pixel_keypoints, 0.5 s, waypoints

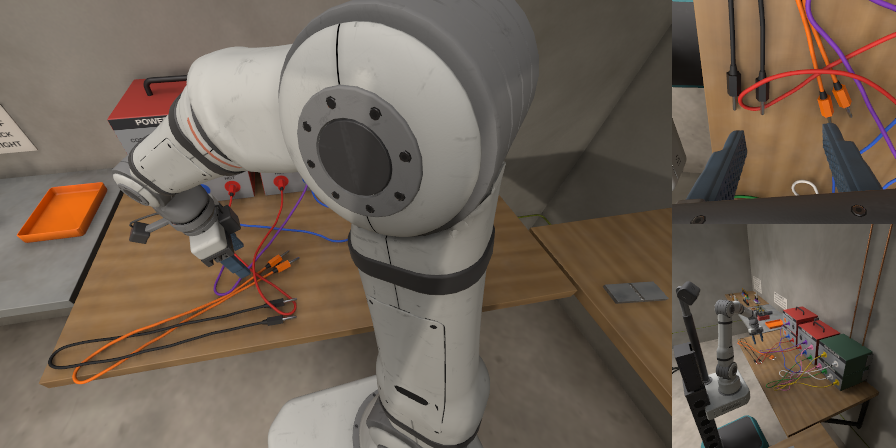R -182 63 575, 26 57 78, -37 -68 63, 58. Base. Head -15 47. Camera 624, 0 -69 -73

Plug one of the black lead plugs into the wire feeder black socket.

R340540430380627426385570439 B501500500
